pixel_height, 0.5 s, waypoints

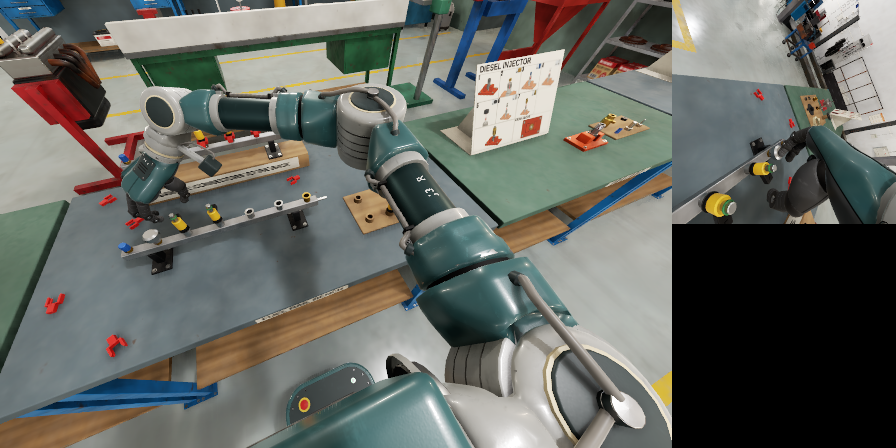R -370 379 328, -24 94 22, -64 1 -77, 47, tips 15 16 125, 24 77 125, 7 77 125, -10 40 66, -21 39 59. Base. Camera 554, 0 80 60, 100 0 0

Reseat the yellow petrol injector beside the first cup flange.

R177221125500500500484t500508500i500492500m500490500r500500500l500500500 B500499500
